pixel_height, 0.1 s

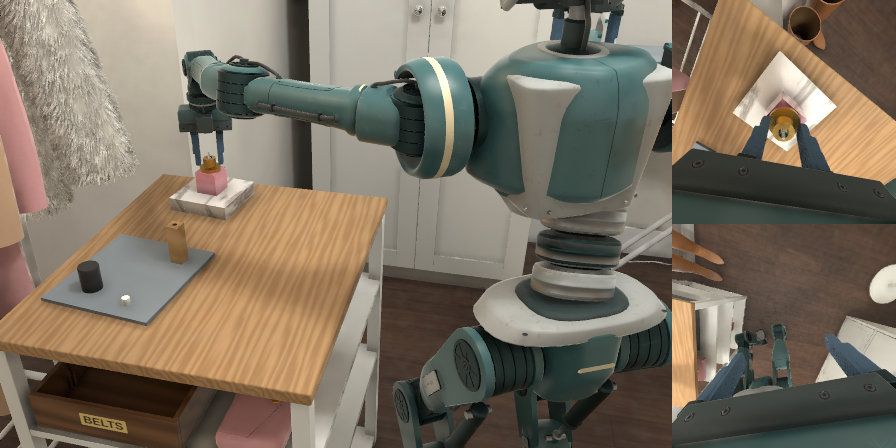R 498 348 1346, 0 100 0, 97 0 24, 110. L -283 594 1354, -1 100 0, 99 1 13, 38. Base. Camera 700, 0 49 87, 100 0 0

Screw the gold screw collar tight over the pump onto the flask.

L209158106500500500462 B500500500
